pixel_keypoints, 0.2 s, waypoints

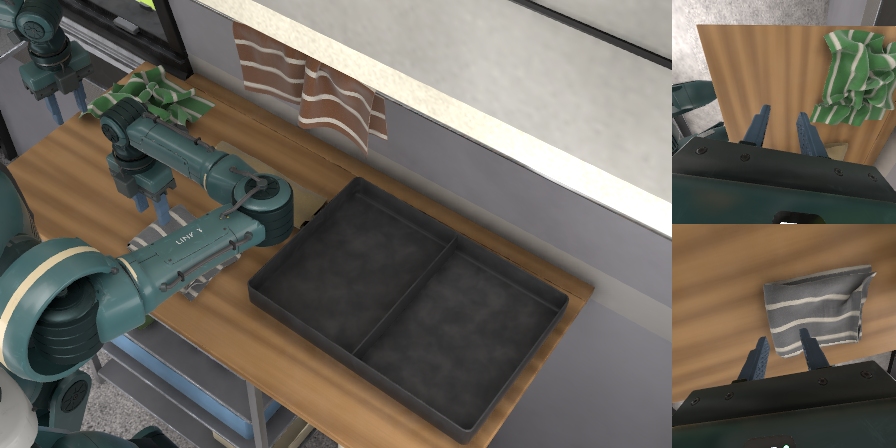R -318 -23 1596, 6 66 75, 79 43 -44, 43. L -476 -202 1643, 0 63 78, 76 -51 41, 38. Base. Camera 1290, 0 -63 -78

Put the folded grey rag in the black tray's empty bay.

R302404504305467503330488503 L214250502243315503216339501 B500500500
